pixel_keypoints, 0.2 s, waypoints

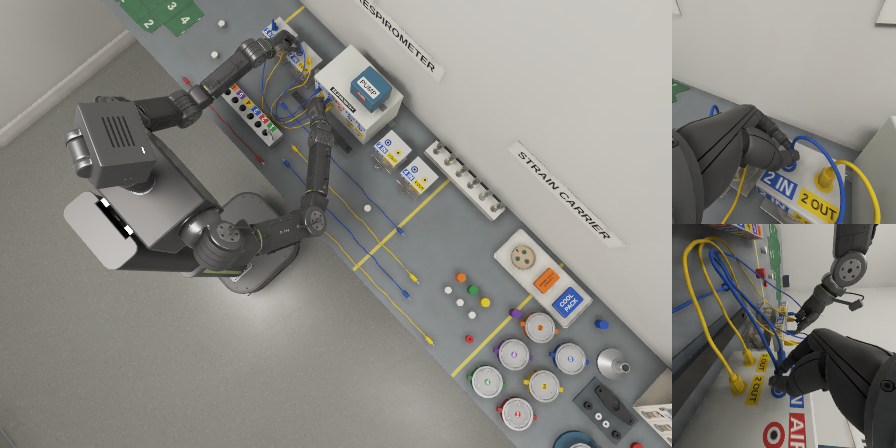R -50 -430 1383, 41 -53 74, -67 -73 -15, 0, tips 15 29 105, 15 43 105, 6 37 53, -9 36 47, -19 35 43. L -139 -637 1389, 69 10 71, -1 99 -13, 0, tips 17 -31 105, 15 -45 105, 6 -38 53, -8 -35 47, -18 -35 43. Base. Camera 1428, 0 -14 -99

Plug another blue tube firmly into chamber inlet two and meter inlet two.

R471334500488322500484316500t498512496i501490496m500500500r500500500l500500501 L435216509461244509461233510t497490497i501509497m500500500r500500500l501501501 B500501500
